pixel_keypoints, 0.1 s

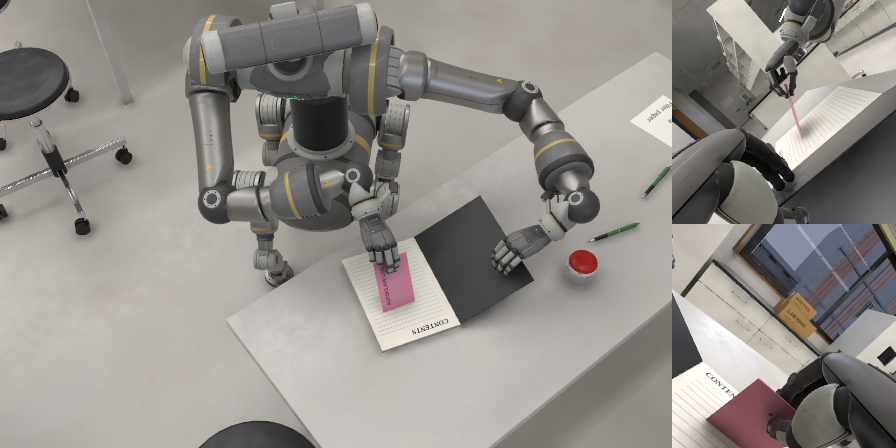R 114 90 1573, 18 87 46, 29 40 -87, 0, tips 13 33 103, 20 45 105, 5 45 104, -9 35 48, -18 35 44. L 362 82 1608, -30 69 66, 88 -8 47, 24, tips 13 -21 105, 18 -58 105, 4 -58 105, -11 -59 102, -23 -60 92. Camera 1405, -4 -61 -79

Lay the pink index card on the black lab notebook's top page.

R544491505550560507554568503t500499500i500501500m500501500r500500500l500500500 L691498500672553499658556501t500500500i500500500m500500500r500500500l500500500
